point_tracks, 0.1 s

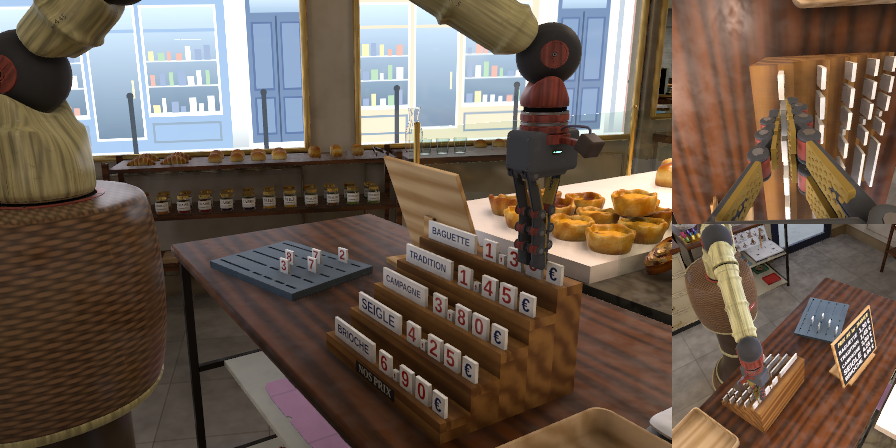R 291 42 848, 3 97 26, -88 15 -45, 5. Base. Camera 473, -2 -97 -25
0: (540.1, 170.4, 0.817)
1: (541.3, 250.4, 0.854)
2: (528.8, 253.3, 0.842)
base: (0.000, 0.000, 0.000)

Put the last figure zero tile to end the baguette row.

0: (539.9, 173.2, 0.817)
1: (539.9, 253.4, 0.853)
2: (529.9, 255.7, 0.844)
